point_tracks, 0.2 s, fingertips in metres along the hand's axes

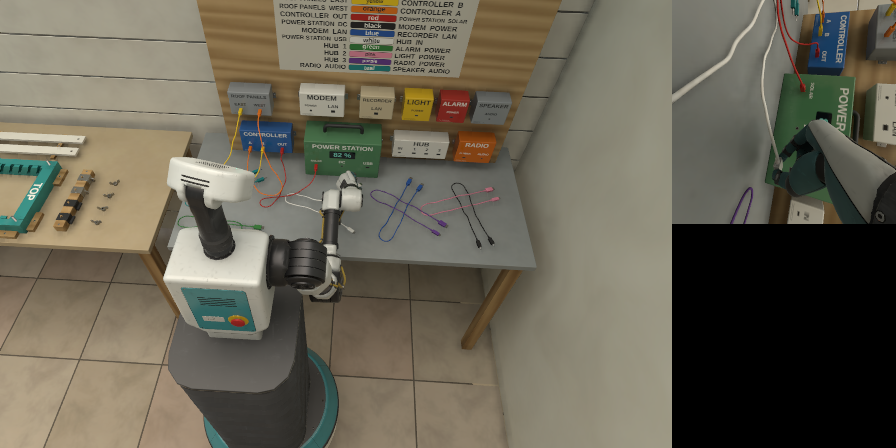R 76 -141 1725, 54 -6 84, -70 -59 40, 5, tips 15 32 124, 16 59 126, 6 45 63, -10 43 56, -22 42 51. Base. Camera 2168, 1 -60 -80
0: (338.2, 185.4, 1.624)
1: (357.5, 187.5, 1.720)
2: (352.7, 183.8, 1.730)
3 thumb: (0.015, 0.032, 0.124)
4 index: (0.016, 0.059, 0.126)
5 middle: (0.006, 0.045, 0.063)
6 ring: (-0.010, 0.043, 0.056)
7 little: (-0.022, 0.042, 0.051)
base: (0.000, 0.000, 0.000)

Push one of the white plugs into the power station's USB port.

0: (339.9, 184.6, 1.575)
1: (357.4, 184.5, 1.676)
2: (353.1, 181.8, 1.683)
3 thumb: (0.016, 0.043, 0.121)
4 index: (0.018, 0.048, 0.122)
7 little: (-0.021, 0.041, 0.052)
